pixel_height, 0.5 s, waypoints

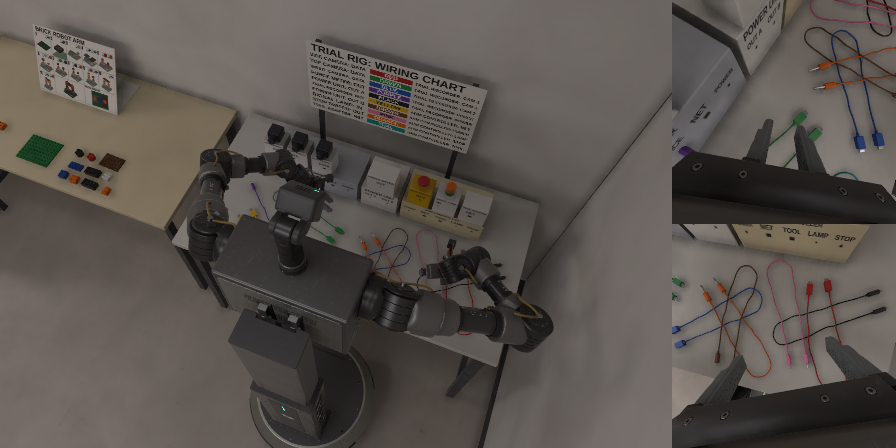R 328 1665 720, -2 93 37, 100 0 6, 110. L -45 1748 1031, 50 86 -3, -7 0 -100, 31. Base. Camera 1874, -1 88 48, 100 1 0

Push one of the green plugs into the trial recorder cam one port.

R438271209 L334213102500543500503 B500500500
